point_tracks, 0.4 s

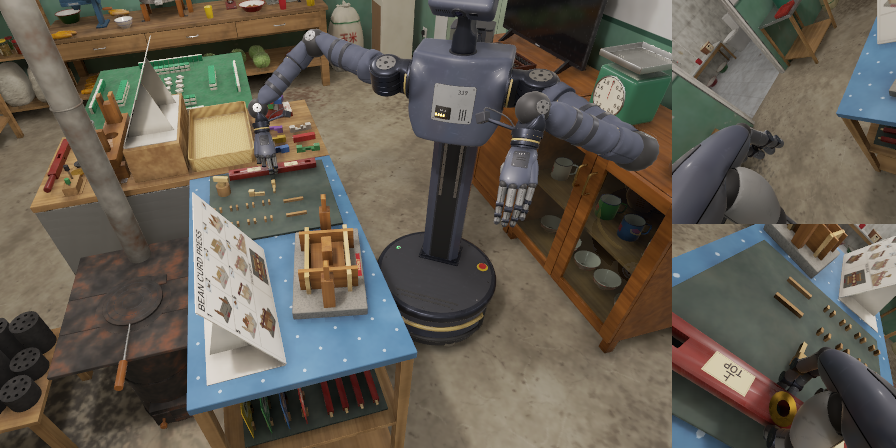R -240 -214 1669, 4 70 71, 21 69 -69, 33, tips 15 21 124, 24 69 125, 6 69 125, -10 41 61, -21 40 55. L 391 -45 1028, 5 75 66, 38 -62 68, 96, tips 15 12 123, 21 -106 124, 4 -106 125, -13 -107 122, -28 -104 102. Base. Camera 957, -5 -75 -65
0: (267.1, 140.4, 1.583)
1: (271.0, 162.6, 1.687)
2: (272.5, 170.9, 1.651)
3: (0.015, 0.021, 0.124)
4: (0.024, 0.069, 0.125)
5: (0.006, 0.069, 0.125)
6: (-0.010, 0.041, 0.061)
7: (-0.021, 0.040, 0.055)
10: (512.9, 160.2, 0.950)
11: (504.8, 189.4, 1.068)
12: (499.1, 218.9, 0.989)
13: (0.015, 0.012, 0.123)
14: (0.021, -0.106, 0.124)
15: (0.004, -0.106, 0.125)
16: (-0.013, -0.107, 0.122)
17: (-0.028, -0.104, 0.102)
base: (0.000, 0.000, 0.000)

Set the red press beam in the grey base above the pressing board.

0: (268.9, 134.0, 1.516)
1: (272.2, 158.9, 1.614)
2: (274.4, 164.8, 1.589)
3: (0.016, 0.035, 0.122)
4: (0.023, 0.063, 0.124)
5: (0.006, 0.063, 0.123)
6: (-0.010, 0.041, 0.057)
7: (-0.021, 0.041, 0.052)
10: (513.4, 160.2, 0.950)
11: (505.2, 189.4, 1.068)
12: (499.5, 218.9, 0.989)
